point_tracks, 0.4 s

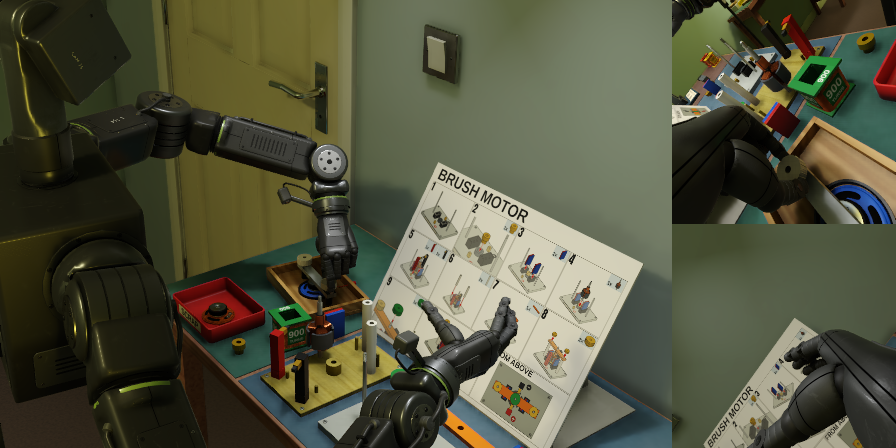R 165 105 1197, -2 -59 81, 100 -1 1, 81, tips 13 -10 103, 18 89 104, 3 90 105, -11 90 102, -24 88 86. L -12 101 1637, 0 89 45, -17 -45 88, 11, tips 15 -23 104, 13 -55 105, 5 -37 53, -9 -35 47, -18 -35 43. Base. Camera 884, 0 -89 -45
0: (478.8, 374.5, 1.100)
1: (425.9, 306.7, 1.196)
2: (505.3, 305.6, 1.197)
3: (0.013, -0.010, 0.103)
4: (0.018, 0.089, 0.104)
5: (0.003, 0.090, 0.105)
6: (-0.011, 0.090, 0.102)
7: (-0.024, 0.088, 0.086)
10: (328.1, 219.5, 1.582)
11: (326.8, 277.0, 1.650)
12: (329.8, 285.9, 1.623)
13: (0.015, -0.023, 0.104)
14: (0.013, -0.055, 0.105)
15: (0.005, -0.037, 0.053)
16: (-0.009, -0.035, 0.047)
17: (-0.018, -0.035, 0.043)
base: (0.000, 0.000, 0.000)

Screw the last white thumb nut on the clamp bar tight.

0: (478.8, 374.2, 1.100)
1: (425.9, 306.5, 1.196)
2: (505.3, 305.4, 1.197)
10: (328.0, 218.7, 1.582)
11: (327.2, 277.8, 1.645)
12: (329.0, 283.6, 1.628)
13: (0.014, -0.027, 0.103)
14: (0.014, -0.050, 0.104)
17: (-0.018, -0.034, 0.043)
